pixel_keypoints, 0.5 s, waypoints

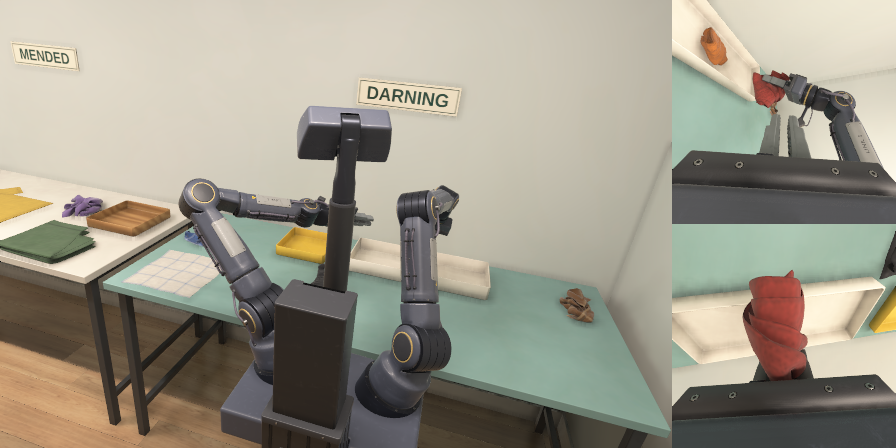R 331 54 1537, -9 61 79, -95 -29 11, 15. L 105 -11 1379, 88 10 47, 38 -76 -54, 9. Base. Camera 861, 8 -92 -40

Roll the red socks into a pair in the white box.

R607499526603526529597526525 L499487500534487498528500502 B500500500
